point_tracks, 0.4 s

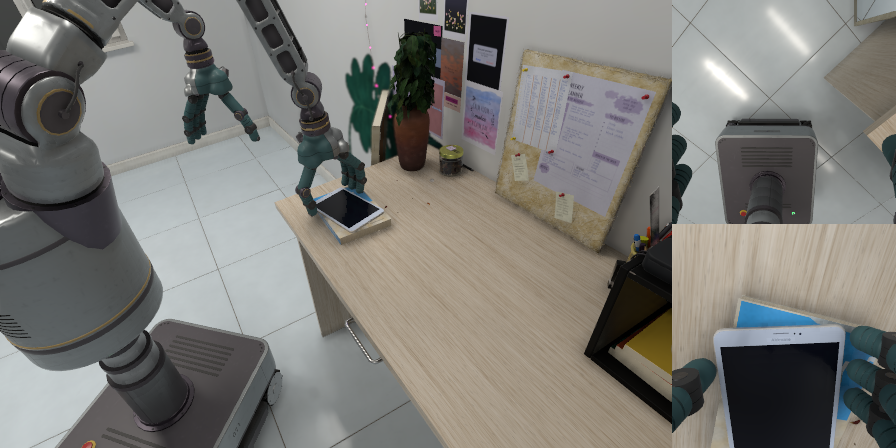R -10 -94 1266, 20 75 64, 76 -53 38, 138, tips 0 -87 232, 37 79 234, 0 79 235, -37 80 235. L -392 -316 1378, 13 79 60, 94 10 -33, 202, tips 0 120 232, 37 -117 234, 0 -117 234, -37 -117 234. Camera 747, -13 -79 -60
0: (324.0, 162.1, 1.190)
1: (312.8, 206.2, 1.235)
2: (350.3, 181.7, 1.296)
3: (0.000, -0.087, 0.232)
4: (0.037, 0.079, 0.234)
5: (0.000, 0.079, 0.235)
6: (-0.037, 0.080, 0.235)
10: (212.1, 99.0, 1.305)
11: (250.6, 133.2, 1.342)
12: (196.7, 131.9, 1.414)
13: (0.000, 0.120, 0.232)
14: (0.037, -0.117, 0.234)
15: (0.000, -0.117, 0.234)
16: (-0.037, -0.117, 0.234)

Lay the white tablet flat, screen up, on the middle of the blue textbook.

0: (319.1, 138.8, 1.154)
1: (301.1, 187.8, 1.188)
2: (349.9, 160.0, 1.269)
3: (0.000, -0.105, 0.233)
4: (0.037, 0.103, 0.235)
5: (0.000, 0.103, 0.235)
6: (-0.037, 0.103, 0.235)
10: (211.8, 98.9, 1.305)
11: (250.4, 133.1, 1.341)
12: (196.5, 131.9, 1.414)
